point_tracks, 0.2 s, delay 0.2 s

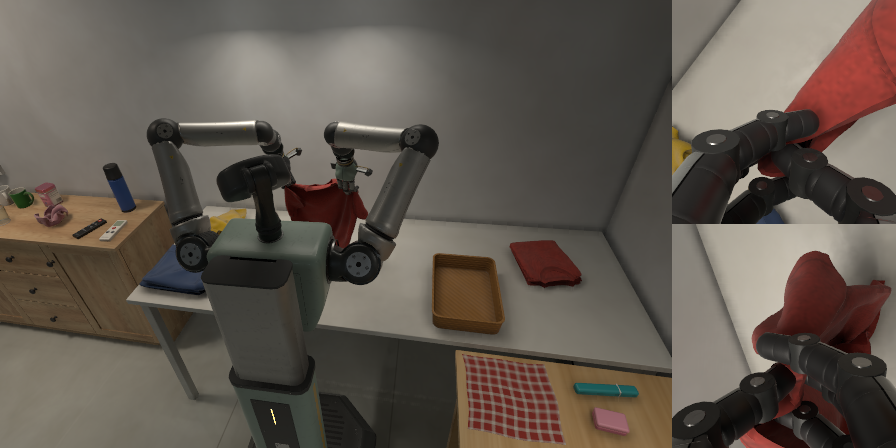R 55 -138 1459, 15 53 83, -34 82 -46, 0, tips 0 -1 142, 23 -6 141, 0 15 149, -23 -7 142. L -188 -161 1507, 15 52 84, 48 70 -53, 0, tips 0 1 143, 23 11 141, 0 -13 150, -23 7 141. Base. Camera 1108, -7 -81 -58
0: (345.6, 165.2, 1.359)
1: (350.5, 184.1, 1.464)
2: (348.8, 188.3, 1.455)
3: (0.000, -0.001, 0.142)
4: (0.023, -0.006, 0.141)
5: (0.000, 0.015, 0.149)
6: (-0.023, -0.007, 0.142)
10: (277.9, 161.3, 1.407)
11: (287.5, 183.3, 1.502)
12: (285.4, 179.9, 1.513)
13: (0.000, 0.001, 0.143)
14: (0.023, 0.011, 0.141)
15: (0.000, -0.013, 0.150)
16: (-0.023, 0.007, 0.141)
base: (0.000, 0.000, 0.000)

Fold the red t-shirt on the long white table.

0: (342.7, 155.9, 1.277)
1: (348.5, 172.3, 1.389)
2: (347.3, 177.1, 1.382)
3: (0.000, 0.015, 0.132)
4: (0.023, -0.007, 0.141)
5: (0.000, -0.006, 0.140)
6: (-0.023, -0.009, 0.141)
10: (269.7, 152.3, 1.325)
11: (281.2, 172.5, 1.429)
12: (279.2, 168.5, 1.437)
13: (0.000, -0.016, 0.132)
15: (0.000, 0.009, 0.140)
16: (-0.023, 0.008, 0.141)
